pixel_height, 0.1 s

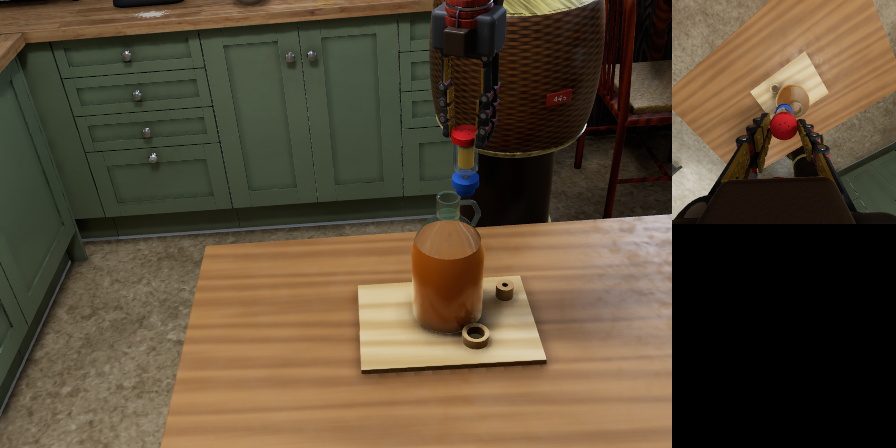R 152 529 969, 0 100 -1, -85 1 53, 43. Camera 929, -5 58 81, 100 8 0

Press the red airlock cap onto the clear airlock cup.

R451123397501500501490
